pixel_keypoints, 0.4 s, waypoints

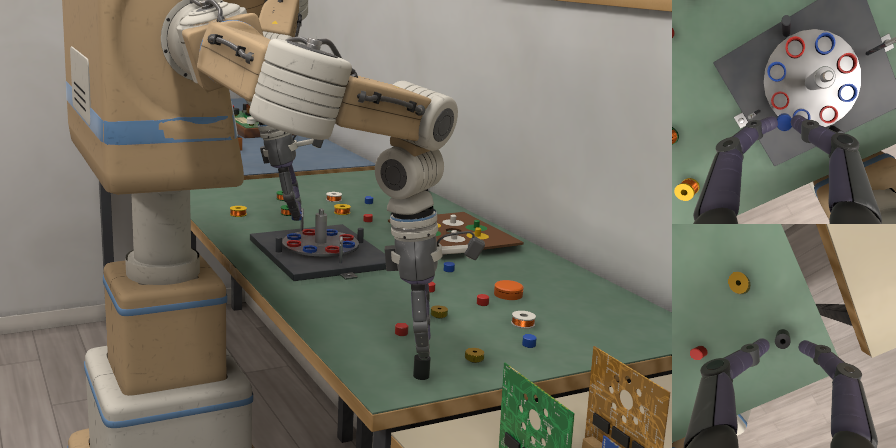R 117 154 1169, 11 95 29, -11 30 -95, 34, tips 0 -25 146, 0 25 147. L -76 -27 1678, 23 93 28, -3 29 -95, 14, tips 0 16 145, 0 -15 146. Base. Camera 543, 3 -96 -30

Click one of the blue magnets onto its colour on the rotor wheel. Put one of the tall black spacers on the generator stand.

R578556504585669502585693506t500502500i500498500 L443396496458488500458483492t500488495i500518492
